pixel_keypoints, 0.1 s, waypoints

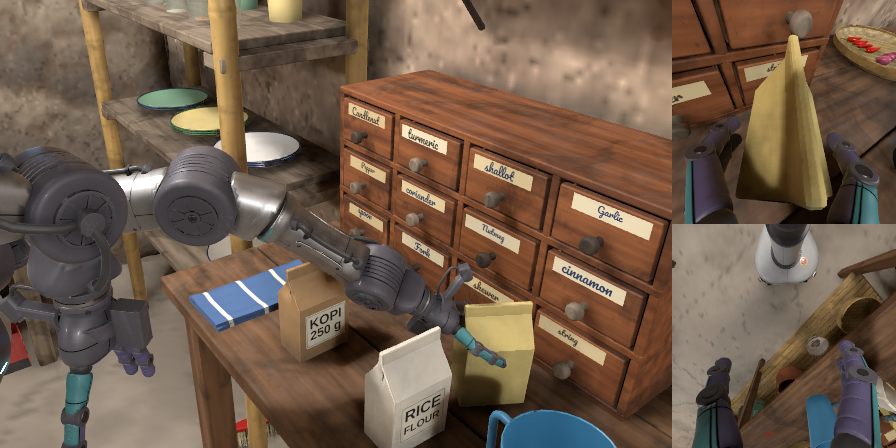R -171 139 461, 0 88 47, 17 -46 87, 83, tips 0 -50 96, 8 49 97, -8 49 97. L 191 145 762, 84 48 26, 4 43 -90, 70, tips 0 41 96, 8 -40 97, -8 -40 97. Camera 1349, 0 -88 -47

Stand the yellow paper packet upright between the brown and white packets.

R243573500 L574607500660703504643642497t500498500i500504500m500502500
